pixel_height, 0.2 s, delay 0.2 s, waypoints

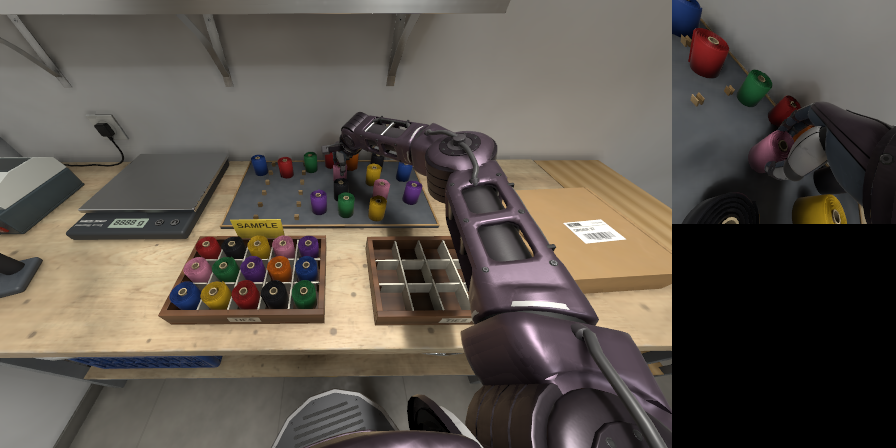R 12 400 620, -3 100 9, -23 -9 97, 40, tips 13 13 104, 20 66 105, 5 66 105, -8 33 52, -17 33 47. Base. Camera 461, 0 73 68, 100 0 0

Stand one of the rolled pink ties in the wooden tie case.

R339158091499500499486t501515498i499492499m500493498r500500497l500500497 B500500500
